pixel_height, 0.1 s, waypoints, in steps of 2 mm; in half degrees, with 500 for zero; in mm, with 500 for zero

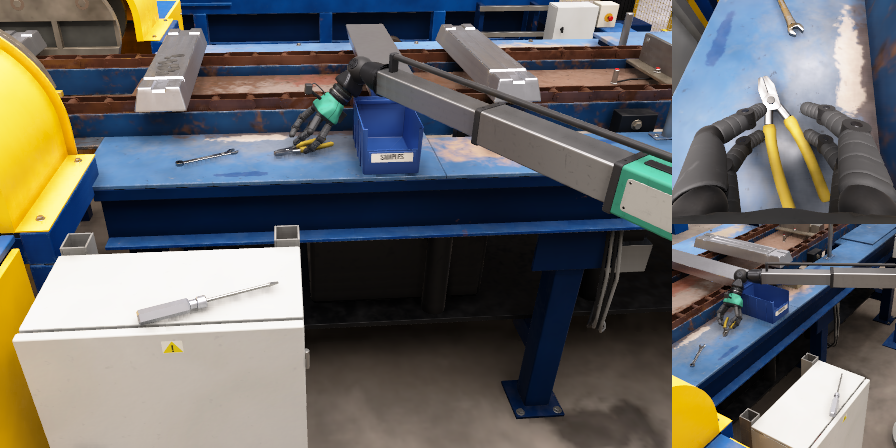R -93 667 1538, -65 74 -17, -24 0 97, 37, tips 18 -26 146, 18 26 147, -18 31 147, -18 -31 147. Camera 1644, 0 52 86, 100 0 0

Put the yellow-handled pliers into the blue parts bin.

R299135495500501501501t500500500i500500500m500477494r500524493
